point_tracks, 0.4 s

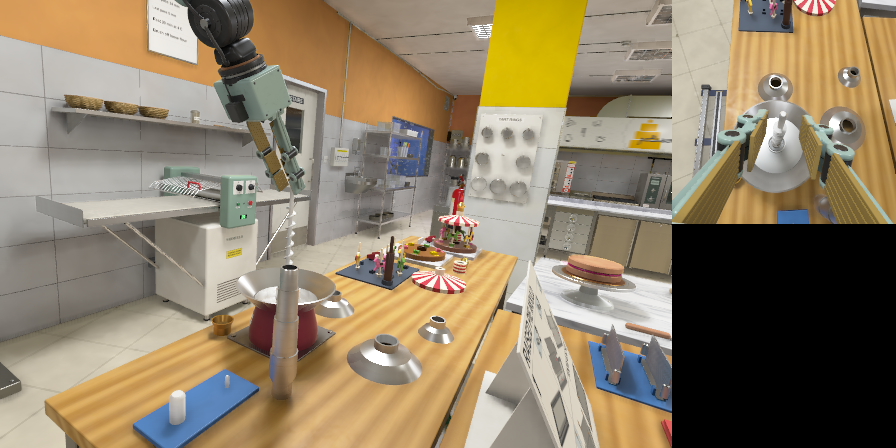R -110 -99 826, 26 78 57, 76 19 -62, 44. Camera 1344, 9 -98 -20
0: (267.2, 131.1, 0.758)
1: (277.4, 178.1, 0.846)
2: (296.5, 181.4, 0.806)

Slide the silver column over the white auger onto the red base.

0: (246.9, 121.9, 0.672)
1: (258.8, 174.7, 0.767)
2: (285.2, 179.7, 0.711)
